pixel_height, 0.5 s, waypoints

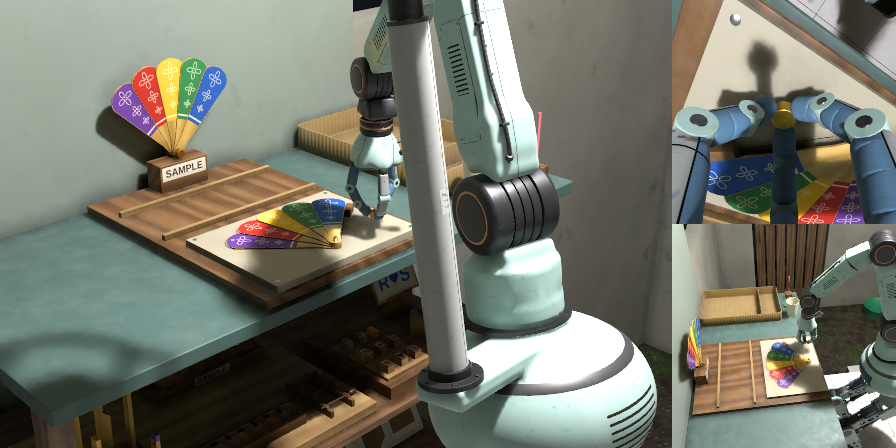R 68 693 1649, 0 100 1, -70 1 -71, 14, tips 0 -15 146, 12 7 147, -14 8 146. Base. Camera 773, 0 40 92, 100 1 0

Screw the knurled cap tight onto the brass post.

R356213084499453499486t500505498i494497497m505497497 B500500500
